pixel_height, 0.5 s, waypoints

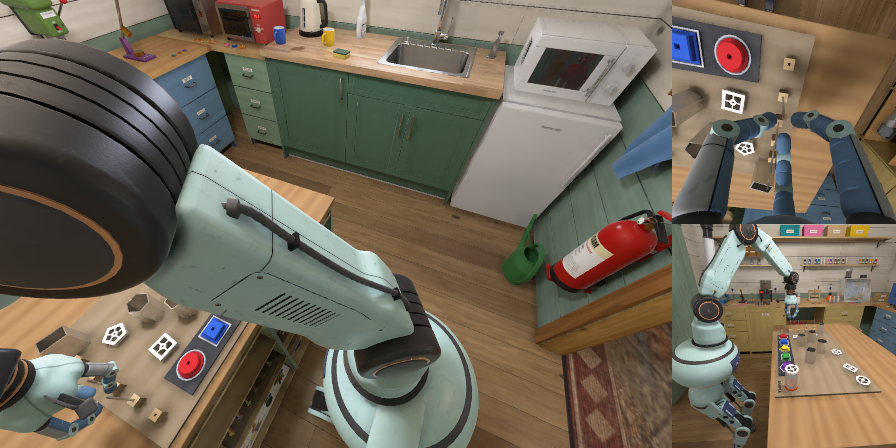R -416 534 40, 1 100 0, -69 1 -72, 20, tips 0 -18 147, 16 9 146, -16 9 146. Base. Camera 669, 0 78 62, 100 0 0

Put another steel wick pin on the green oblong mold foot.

R107396108499500501490t500506500i496498500m504498500 B500500500
